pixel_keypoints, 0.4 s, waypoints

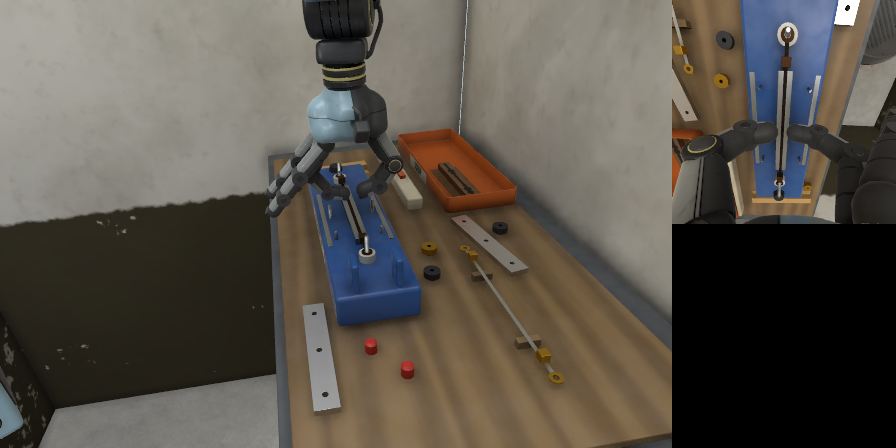R 26 -44 741, 8 86 51, -99 14 -8, 9, tips 0 -19 157, 30 124 158, 0 13 159, -30 124 157. Camera 455, -7 -86 -50

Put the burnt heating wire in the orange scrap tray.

R512386529527488527506491526t500502500i500501498m500502501r500501498
